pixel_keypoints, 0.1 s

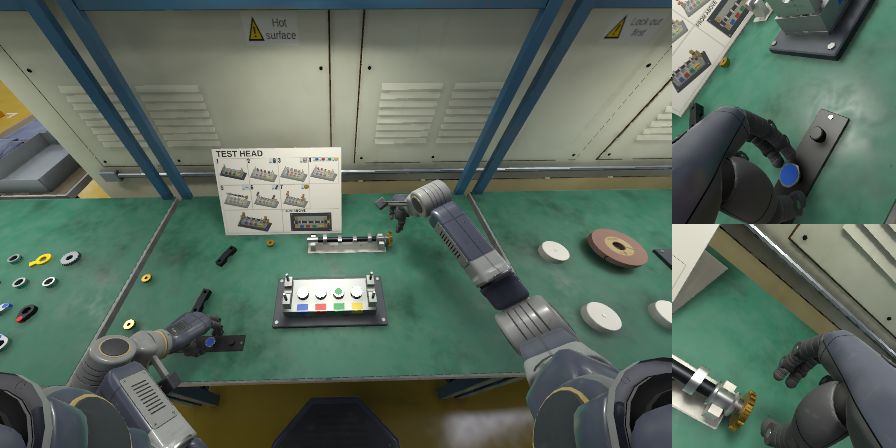R 190 -6 781, 0 66 75, -4 -75 66, 40, tips 15 19 124, 24 74 126, 6 74 125, -10 40 66, -21 39 60. L -330 306 644, 0 66 75, -48 66 -58, 31, tips 15 -23 124, 24 -70 126, 6 -70 125, -10 -40 66, -22 -39 59. Base. Camera 710, 0 -66 -75

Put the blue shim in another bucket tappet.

R567454500t500499501i500500500m500500500r500500500l500500500 L353650500366686503380662496t500496500i500503500m500503500r500500500l500500500 B500500500
